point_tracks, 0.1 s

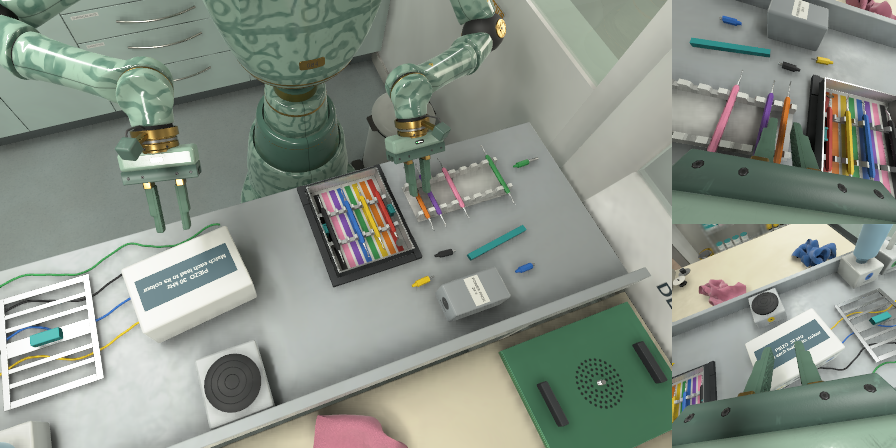R -264 -2 741, 9 95 30, -98 13 -12, 30. L 178 -75 970, 18 90 40, -94 28 -20, 19. Base. Camera 1760, 6 -43 -90
0: (157.1, 147.8, 0.705)
1: (187.9, 219.9, 0.744)
2: (156.4, 223.8, 0.738)
10: (412.4, 132.2, 0.923)
11: (410.3, 190.0, 0.966)
12: (427.1, 185.1, 0.974)
base: (0.000, 0.000, 0.000)

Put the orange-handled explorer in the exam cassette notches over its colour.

0: (157.1, 147.8, 0.705)
1: (187.9, 219.9, 0.743)
2: (156.4, 223.9, 0.737)
10: (411.4, 135.1, 0.931)
11: (409.4, 192.3, 0.975)
12: (426.1, 187.4, 0.983)
